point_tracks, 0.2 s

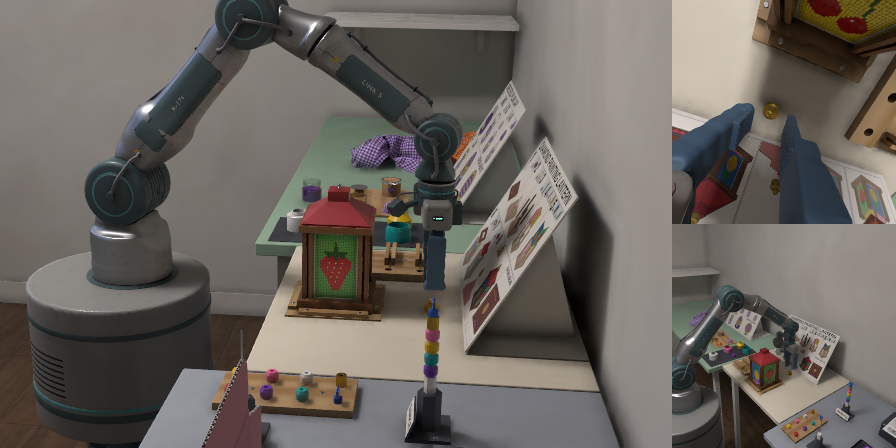R 169 91 1638, -1 95 30, 3 -30 95, 38. Base. Camera 637, 1 -95 -30
0: (434.3, 209.4, 1.602)
1: (432.8, 281.0, 1.610)
2: (430.7, 269.3, 1.665)
base: (0.000, 0.000, 0.000)

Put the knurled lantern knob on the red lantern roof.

0: (434.1, 222.1, 1.604)
1: (432.4, 293.5, 1.613)
2: (430.5, 281.4, 1.668)
